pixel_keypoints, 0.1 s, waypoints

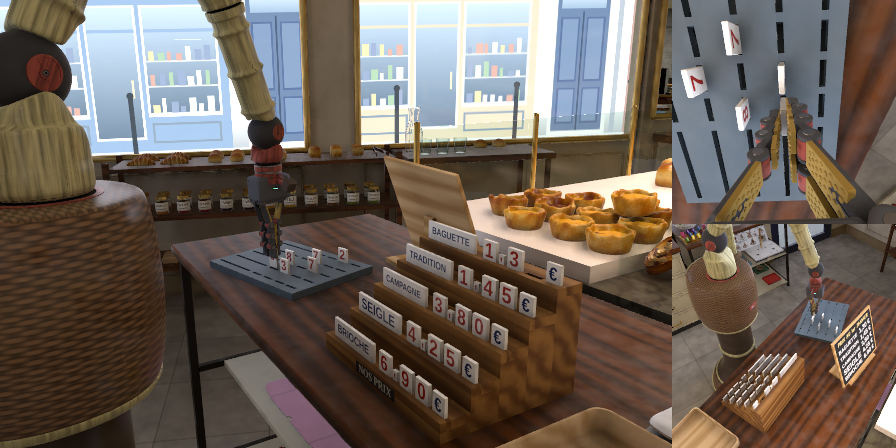R -150 59 1389, 3 97 26, -73 20 -65, 5. Base. Camera 473, -2 -97 -25

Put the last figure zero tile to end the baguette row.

R436425481442499480437502484 B500500500
